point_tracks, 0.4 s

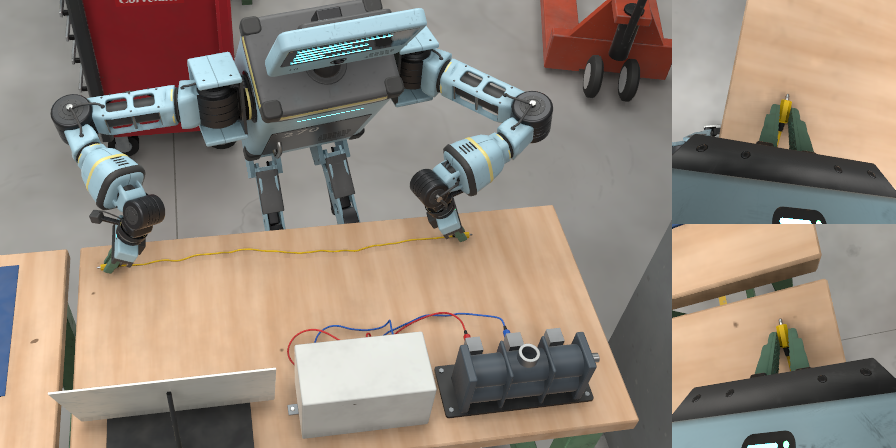R -538 97 2053, -53 59 61, -14 -77 63, 14. L 310 23 2149, 46 51 73, 14 77 -62, 14. Base. Camera 1677, 3 -64 -77
0: (127.9, 234.1, 1.980)
1: (108.3, 269.4, 2.042)
2: (108.7, 258.0, 2.063)
10: (442.0, 207.2, 2.061)
11: (461.2, 237.8, 2.139)
12: (458.1, 227.1, 2.160)
base: (0.000, 0.000, 0.000)

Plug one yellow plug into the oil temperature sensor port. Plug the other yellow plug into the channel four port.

0: (129.5, 229.7, 1.965)
1: (109.9, 263.4, 2.031)
2: (109.9, 256.7, 2.043)
10: (444.0, 203.6, 2.048)
11: (462.5, 232.6, 2.128)
12: (460.8, 226.3, 2.141)
